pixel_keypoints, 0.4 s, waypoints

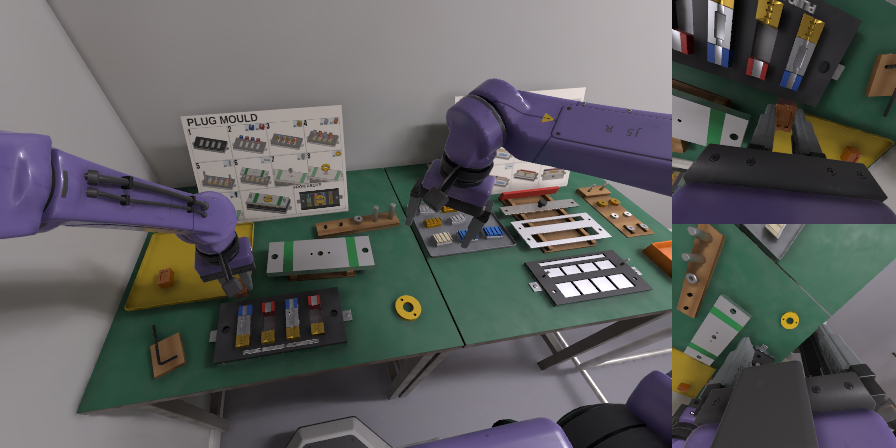R 189 7 499, 0 67 75, 86 38 -34, 94. L -205 129 575, 0 66 75, -95 22 -20, 26. Base. Camera 596, 0 -67 -74

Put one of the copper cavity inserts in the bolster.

R623427499571487499632522499 L414587421424634438433631426 B500500500
